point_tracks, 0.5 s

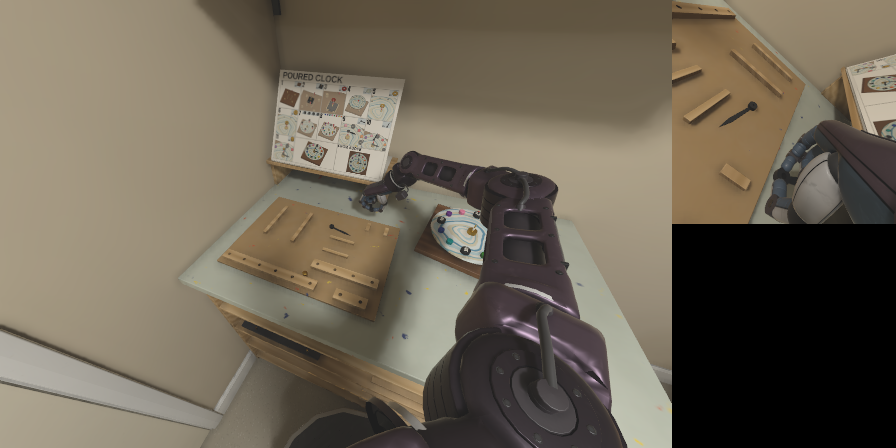R 115 -44 726, 1 73 69, -90 -29 33, 4, tips 15 27 90, 15 50 91, 5 38 53, -8 34 48, -18 34 43. Base. Head -34 44. Camera 531, 0 -72 -69
0: (374.6, 177.5, 0.644)
1: (374.1, 210.5, 0.722)
2: (367.0, 208.5, 0.730)
3: (0.015, 0.027, 0.090)
4: (0.015, 0.050, 0.091)
5: (0.005, 0.038, 0.053)
6: (-0.008, 0.034, 0.048)
7: (-0.018, 0.034, 0.043)
base: (0.000, 0.000, 0.000)
head: (-0.591, 0.760)

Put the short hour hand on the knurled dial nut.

0: (402.8, 171.6, 0.607)
1: (397.0, 207.9, 0.683)
2: (392.8, 204.3, 0.696)
3: (0.017, 0.044, 0.080)
4: (0.018, 0.034, 0.080)
6: (-0.009, 0.035, 0.047)
7: (-0.018, 0.035, 0.042)
